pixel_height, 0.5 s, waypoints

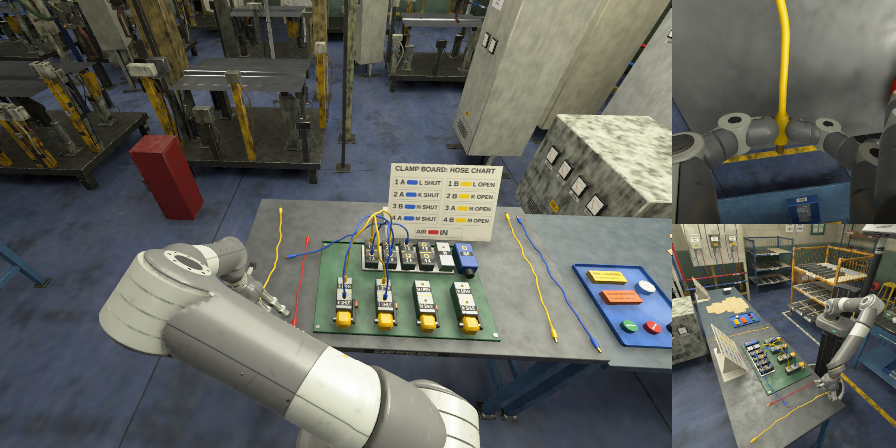R -264 862 449, 5 100 -6, 97 -6 -23, 4, tips 0 -17 157, 30 105 172, 0 11 159, -30 98 175. Base. Head -13 45. Camera 904, 0 71 70, 100 0 0

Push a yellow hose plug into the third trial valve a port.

R237301162500489500496t500517489i500503498m500472480r500498501 B500500500
